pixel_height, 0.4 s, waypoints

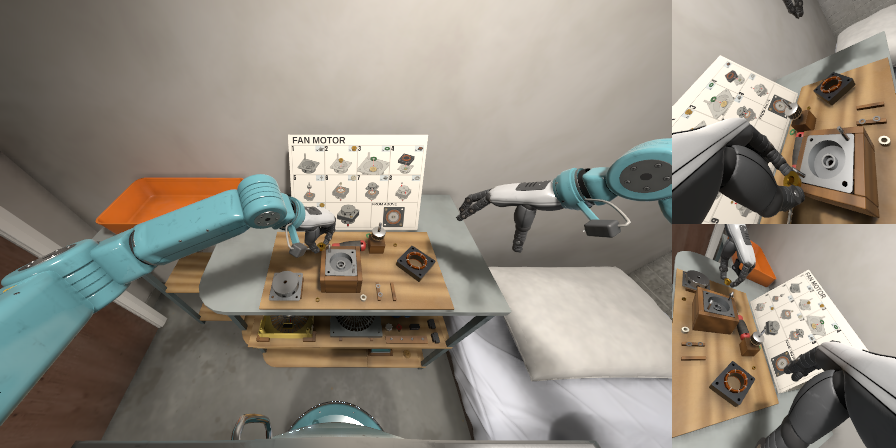R 323 357 314, 0 100 0, -65 0 76, 96, tips 15 -12 123, 21 106 124, 4 106 125. L -36 439 338, 0 100 0, -70 0 -71, 8, tips 15 -31 125, 15 -62 125, 7 -45 63. Base. Head 0 47. Camera 575, 0 73 68, 100 0 0

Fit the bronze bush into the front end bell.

R487229218t500500500 L340256103500500500492t501491498i501509497m500500500 B500500500 E501500
